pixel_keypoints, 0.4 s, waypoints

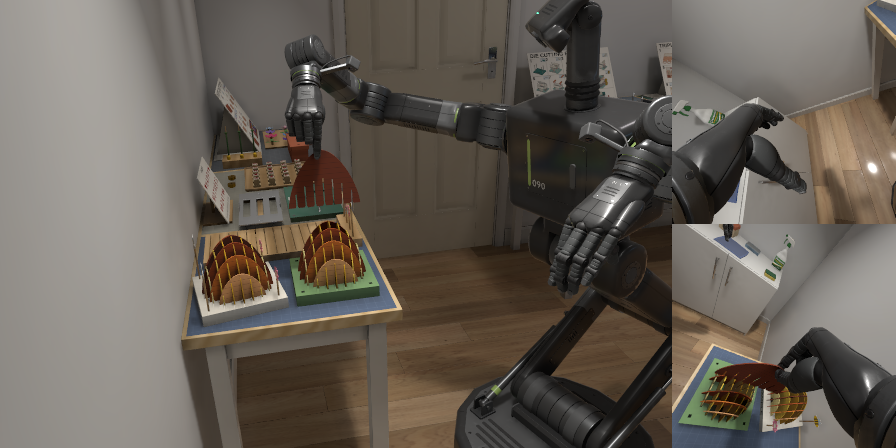R -41 -149 1153, 7 95 30, -3 30 -95, 0, tips 15 40 124, 17 51 126, 6 45 63, -10 43 56, -22 42 51. L 362 64 802, 6 91 40, 87 -24 43, 96, tips 15 12 123, 21 -106 124, 4 -106 125, -13 -107 122, -28 -104 102. Base. Camera 629, -5 -91 -40

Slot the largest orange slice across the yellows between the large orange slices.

R481370531486451528486455528t503513495i502487494m500500500r500500500l500500500 L758449500773549500719581500 B500500500
